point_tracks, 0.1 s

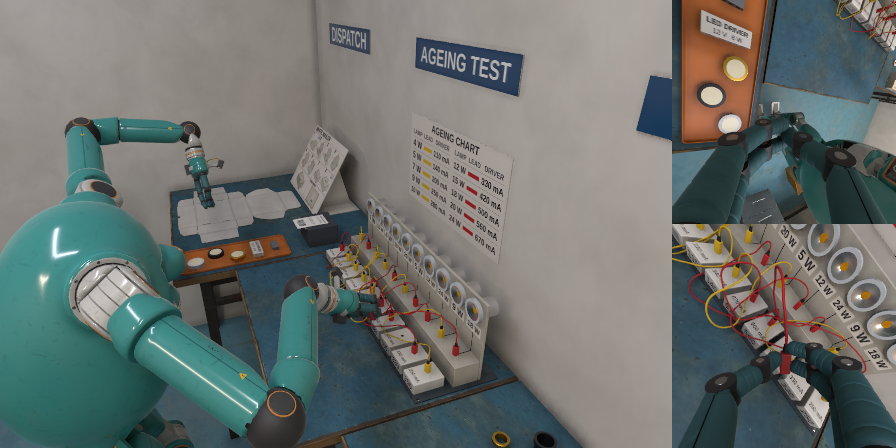R 80 210 1116, 65 30 70, 75 -37 -54, 6, tips 0 -10 144, 12 12 146, -12 13 146. L -405 -67 1480, 27 96 -2, 40 -13 -91, 0, tips 0 5 144, 12 -3 146, -12 -3 146. Base. Camera 824, -3 -89 -45
0: (336.0, 301.5, 1.032)
1: (364.2, 312.2, 1.122)
2: (372.7, 309.3, 1.109)
3: (0.000, -0.010, 0.144)
4: (0.012, 0.012, 0.146)
5: (-0.012, 0.013, 0.146)
10: (197.6, 165.9, 1.482)
11: (208.2, 201.6, 1.471)
12: (207.2, 202.6, 1.489)
13: (0.000, 0.005, 0.144)
14: (0.012, -0.003, 0.146)
15: (-0.012, -0.003, 0.146)
base: (0.000, 0.000, 0.000)

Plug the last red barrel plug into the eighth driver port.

0: (345.4, 312.0, 1.044)
1: (378.5, 310.2, 1.131)
2: (384.6, 309.9, 1.117)
3: (0.000, -0.002, 0.141)
4: (0.012, 0.005, 0.143)
5: (-0.012, 0.005, 0.143)
10: (197.6, 165.9, 1.482)
11: (208.2, 201.6, 1.471)
12: (207.2, 202.7, 1.489)
13: (0.000, 0.004, 0.144)
14: (0.012, -0.002, 0.145)
15: (-0.012, -0.002, 0.146)
